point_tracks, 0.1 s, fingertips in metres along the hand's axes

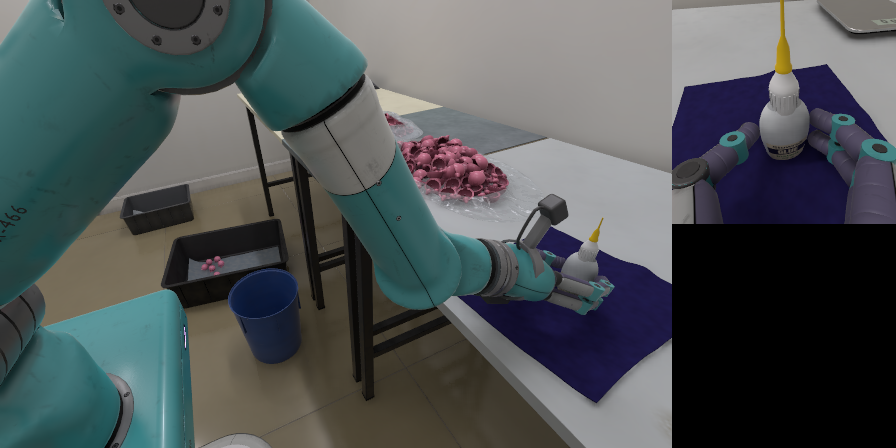R 287 61 393, 93 11 36, 26 49 -83, 36, tips 0 -25 122, 10 25 123, -10 25 124. Camera 1059, -7 -84 -54
0: (498.4, 267.5, 0.351)
1: (554.1, 260.2, 0.416)
2: (594.2, 288.9, 0.370)
3 thumb: (0.000, -0.025, 0.122)
4 index: (0.010, 0.025, 0.123)
5 middle: (-0.010, 0.025, 0.124)

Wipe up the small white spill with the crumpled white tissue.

0: (498.4, 267.4, 0.351)
1: (548.6, 256.1, 0.424)
2: (601.7, 294.1, 0.363)
3 thumb: (0.000, -0.034, 0.122)
4 index: (0.010, 0.034, 0.123)
5 middle: (-0.010, 0.034, 0.124)
